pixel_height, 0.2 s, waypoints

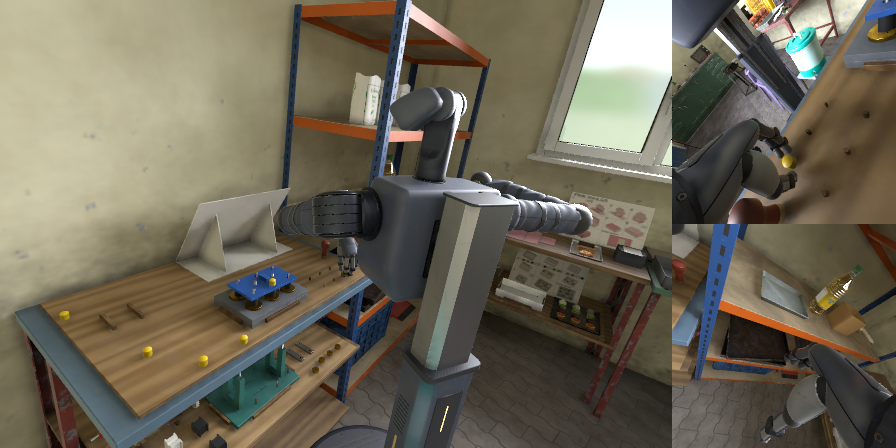R 486 403 1310, 0 100 0, -47 0 88, 96, tips 15 -12 123, 21 106 124, 4 106 125, -13 107 122, -28 104 102. L 101 600 1182, 0 100 0, -44 0 90, 27, tips 15 -26 124, 24 -67 125, 6 -68 125, -10 -40 66, -22 -39 59. Base. Camera 632, 4 33 94, 99 -12 0

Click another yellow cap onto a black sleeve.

R443222229 L343270033500500500493t500498500i500505500m500504500r500500500l501500500
